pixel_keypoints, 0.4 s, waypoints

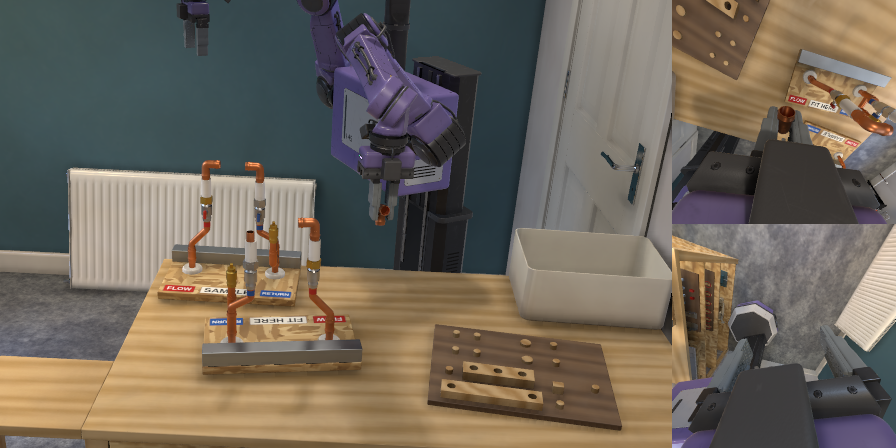R -376 -476 2151, -5 91 41, -46 -38 80, 94. L 85 -23 1495, -7 92 38, -98 2 -21, 19. Base. Camera 878, 4 -91 -41

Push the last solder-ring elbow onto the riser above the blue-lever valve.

R359167500 L499350470485446468490441474 B500500500
